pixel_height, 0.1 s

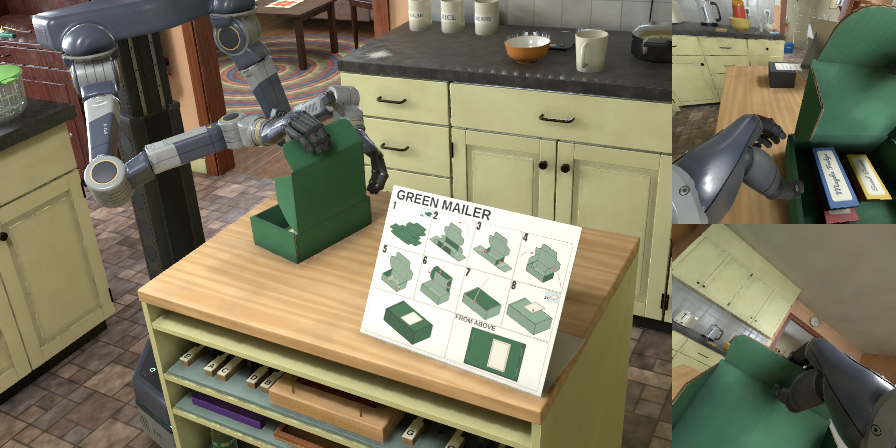R -86 651 1613, 73 52 -45, 40 -85 -34, 8, tips 16 34 124, 20 57 125, 5 56 124, -12 55 122, -29 57 110. L -29 801 1734, -36 75 -55, -85 -2 53, 69, tips 16 -5 125, 21 -89 125, 4 -89 125, -13 -89 122, -28 -90 109. Base. Camera 885, -4 46 89, 100 9 0

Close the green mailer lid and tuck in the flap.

R324147231518500518537t499477500i501522500m500519501r500526500l501525499 L355187074501501498497t481498498i500499500m499499500r500500500l500499500 B500500500
